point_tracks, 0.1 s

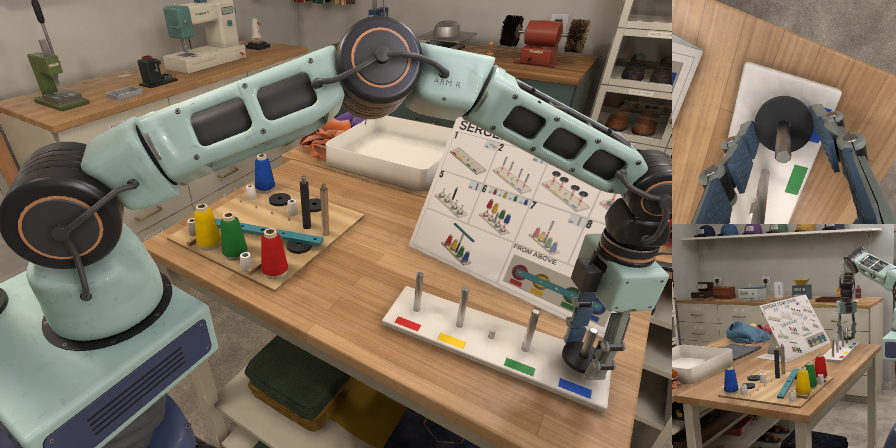R 378 190 676, 3 84 54, 2 54 -84, 56. Base. Camera 597, -3 -84 -54
0: (609.6, 288.1, 0.611)
1: (573.5, 330.0, 0.708)
2: (598.1, 369.0, 0.644)
base: (0.000, 0.000, 0.000)

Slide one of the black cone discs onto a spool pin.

0: (605.2, 298.9, 0.623)
1: (568.6, 335.8, 0.725)
2: (596.3, 381.4, 0.651)
